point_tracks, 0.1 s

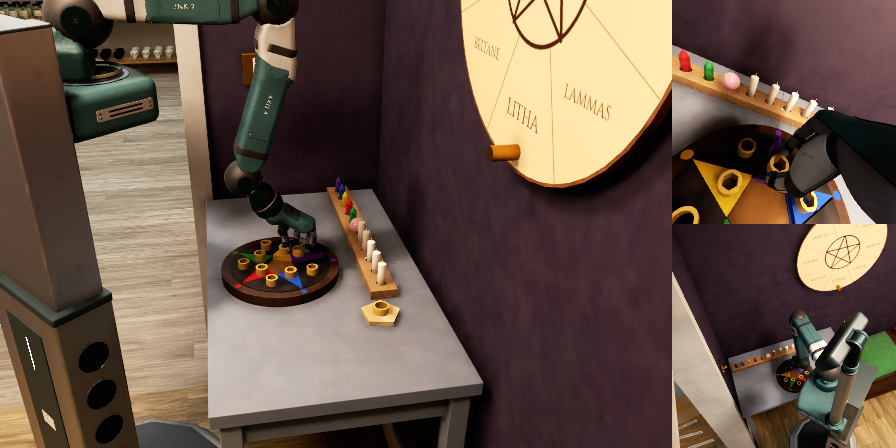R -86 56 1443, -3 73 68, 99 9 -5, 12, tips 15 28 124, 16 65 125, 7 45 64. Base. Camera 782, 1 -89 -46
0: (297.3, 208.2, 1.361)
1: (290.8, 246.4, 1.444)
2: (304.6, 247.8, 1.442)
3: (0.015, 0.028, 0.124)
4: (0.016, 0.065, 0.125)
5: (0.007, 0.045, 0.064)
base: (0.000, 0.000, 0.000)

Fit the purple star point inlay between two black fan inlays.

0: (298.2, 209.5, 1.362)
1: (293.9, 247.9, 1.444)
2: (302.4, 248.8, 1.443)
3: (0.015, 0.032, 0.123)
4: (0.016, 0.062, 0.124)
5: (0.007, 0.045, 0.065)
